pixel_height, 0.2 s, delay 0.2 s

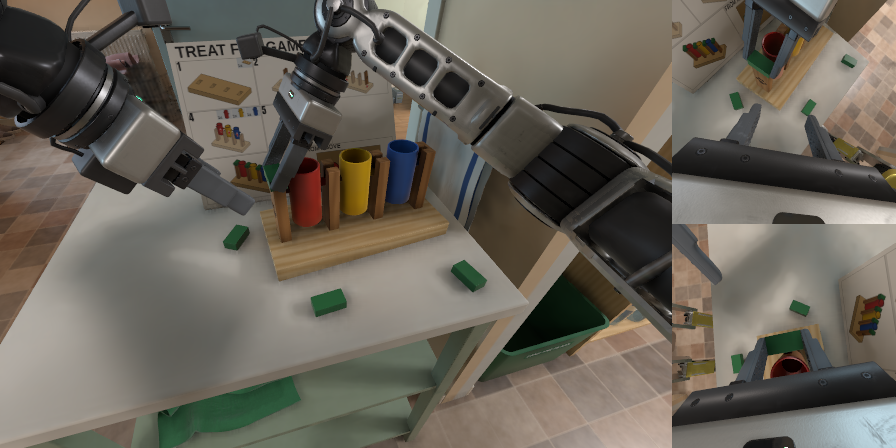R -86 229 368, -48 86 -17, -36 -2 93, 46. L -121 182 264, 41 82 40, 69 0 -72, 62. Base. Camera 377, 0 67 75, 100 0 0

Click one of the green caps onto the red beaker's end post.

R275176141499500497488 L221186195500500500500 B500500500
